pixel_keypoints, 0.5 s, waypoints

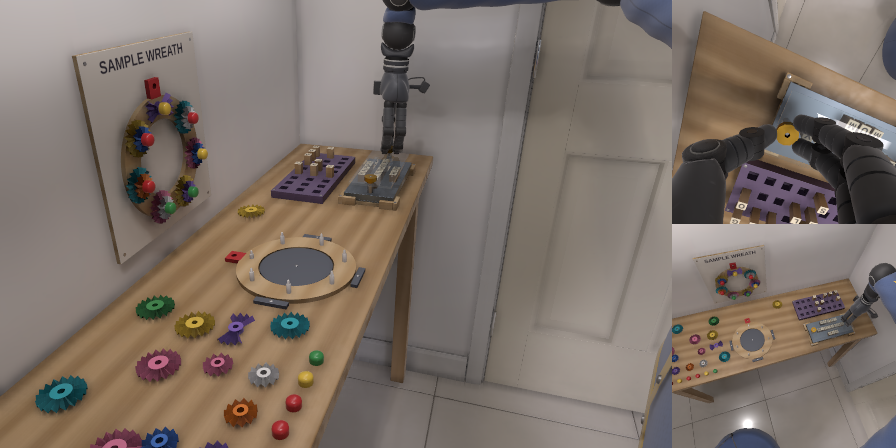R 135 -203 1311, -3 90 43, 4 43 -90, 17, tips 0 -20 176, 15 20 178, -15 21 178. Base. Camera 478, 0 -89 -45

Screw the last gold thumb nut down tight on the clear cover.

R558308497557377492550380508t500506498i500493497m500492497 B500500500
